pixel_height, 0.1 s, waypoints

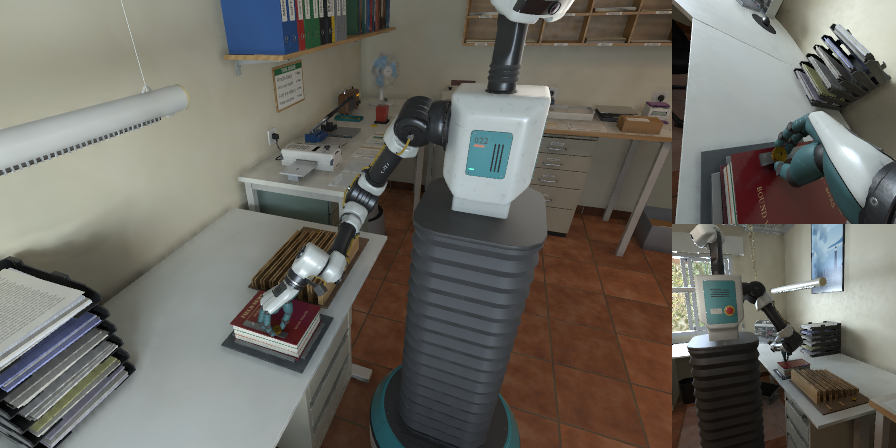R -193 770 741, -10 99 -5, -88 -12 -46, 16, tips 11 30 124, 25 62 125, 5 61 125, -10 43 56, -22 42 51. Base. Camera 864, -2 51 86, 100 4 0

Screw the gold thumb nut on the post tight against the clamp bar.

R276327094500505500486t508526490i497486495m500488494r500500500l501499501 B500500500
